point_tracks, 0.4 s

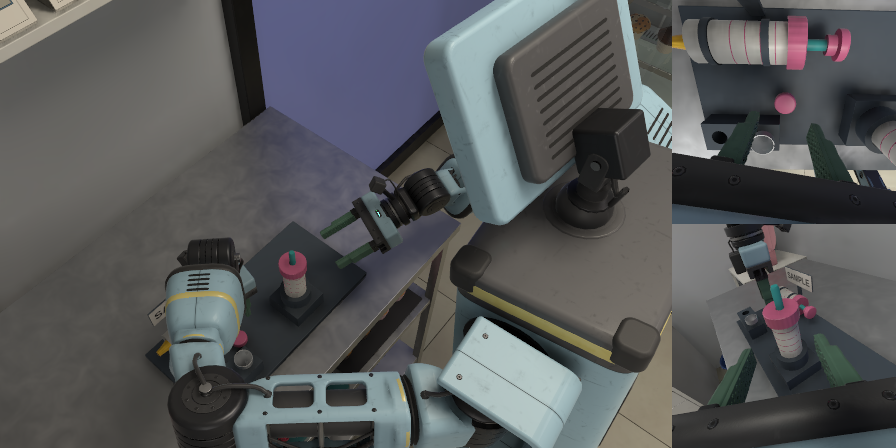R -2 46 1226, -86 51 6, -41 -74 54, 66. L -199 181 1195, 2 59 81, 79 -50 35, 54. Base. Camera 1182, -1 -59 -80
0: (386.7, 214.6, 1.219)
1: (342.9, 263.4, 1.202)
2: (325.0, 230.0, 1.249)
10: (220.1, 285.9, 1.099)
11: (246.8, 307.4, 1.208)
12: (213.7, 329.1, 1.182)
base: (0.000, 0.000, 0.000)

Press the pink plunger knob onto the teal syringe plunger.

0: (386.9, 214.5, 1.218)
1: (342.9, 263.1, 1.202)
2: (325.1, 229.8, 1.249)
10: (224.8, 300.0, 1.135)
11: (249.9, 319.3, 1.246)
12: (217.8, 340.5, 1.219)
